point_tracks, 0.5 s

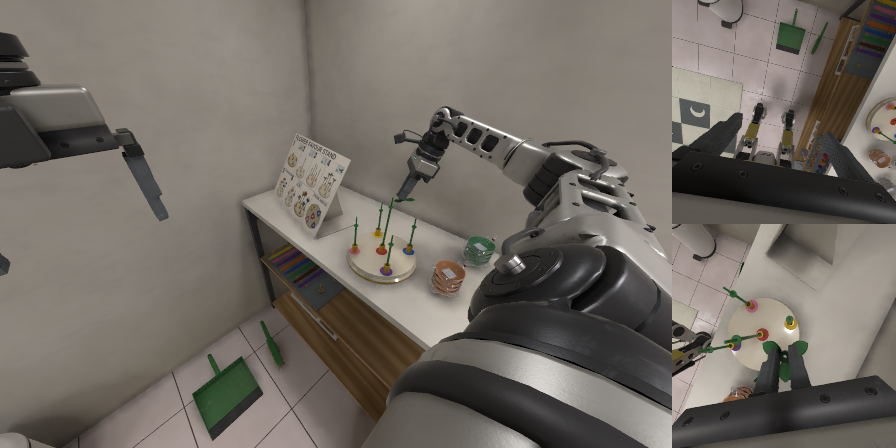R 196 -88 658, -34 74 58, 15 -56 81, 14. L -247 6 222, 0 82 57, 71 -41 58, 110. Base. Head -45 35. Camera 505, 0 -82 -57
0: (425.2, 155.6, 0.589)
1: (402.3, 195.7, 0.644)
2: (401.3, 190.5, 0.672)
10: (-25.9, 88.6, 0.154)
11: (161.4, 205.6, 0.260)
12: (-21.0, 262.5, 0.185)
base: (0.000, 0.000, 0.000)
head: (-0.785, 0.610)

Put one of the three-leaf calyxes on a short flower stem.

0: (419.0, 155.5, 0.595)
1: (396.7, 194.1, 0.656)
2: (396.2, 191.0, 0.673)
10: (-26.2, 88.5, 0.153)
11: (161.3, 205.7, 0.260)
12: (-21.2, 262.7, 0.184)
